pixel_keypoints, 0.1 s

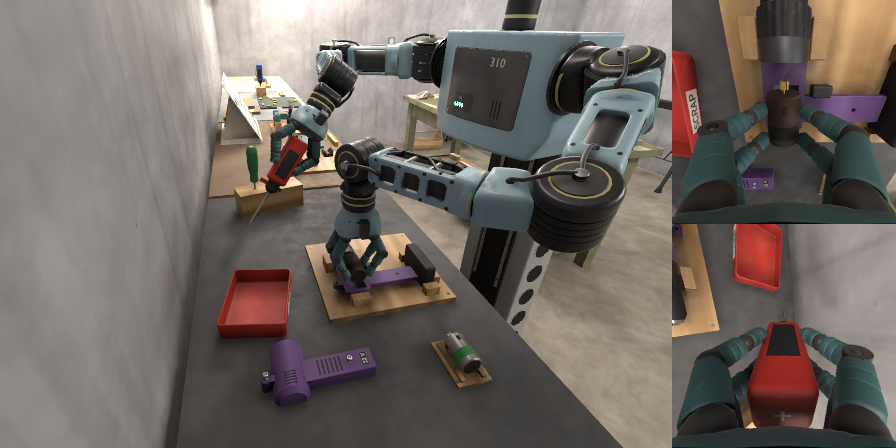R -111 -133 775, -52 85 3, -79 -47 -39, 33, tips 19 -25 130, 19 24 130, -19 24 130, -19 -27 130. L 39 84 699, -1 87 49, 97 -11 22, 29, tips 19 22 130, 19 -23 131, -19 -23 131, -19 22 131. Base. Camera 489, 1 -87 -49

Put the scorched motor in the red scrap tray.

R477338500457415496442401504t499526489i500461479m500461479r500540480 L520455468523537471507540473t500480492i500532485m500532485r500469486 B500500500
